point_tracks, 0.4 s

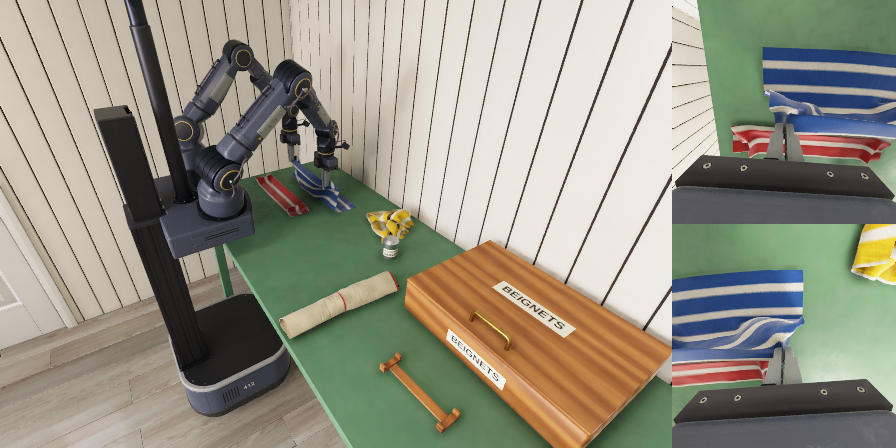R -43 -166 1474, -3 85 53, 53 46 -71, 3. L -208 -311 1696, -2 85 53, 53 46 -71, 3. Base. Camera 794, -1 -84 -55
0: (324.9, 153.7, 1.411)
1: (323.1, 180.8, 1.482)
2: (325.9, 183.0, 1.466)
10: (289.2, 131.0, 1.632)
11: (291.4, 157.1, 1.688)
12: (289.2, 155.5, 1.704)
base: (0.000, 0.000, 0.000)

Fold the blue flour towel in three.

0: (331.6, 152.9, 1.425)
1: (328.7, 179.8, 1.496)
2: (331.7, 182.0, 1.479)
10: (295.3, 130.6, 1.648)
11: (296.6, 156.6, 1.701)
12: (294.4, 155.0, 1.718)
